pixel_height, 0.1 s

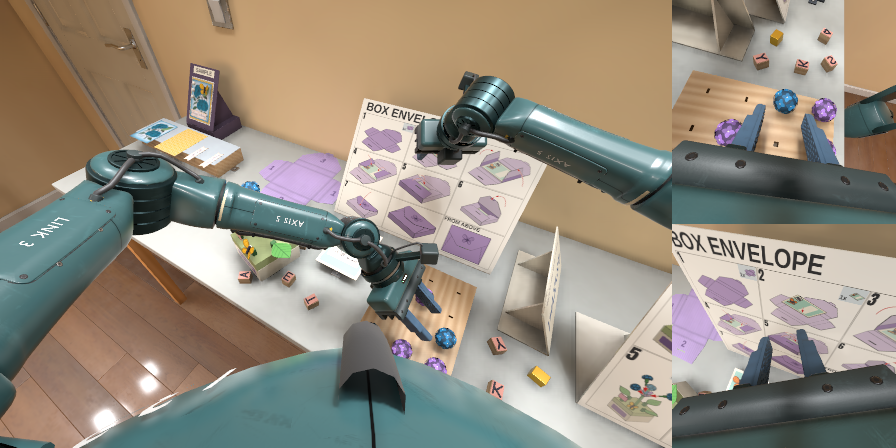R 200 342 512, 0 78 63, 100 0 -1, 32. L 164 487 214, 64 68 -36, -50 1 -87, 46. Base. Head 5 48. Camera 571, 0 74 67, 100 0 0

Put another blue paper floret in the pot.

R430153230 L431324078499500500497
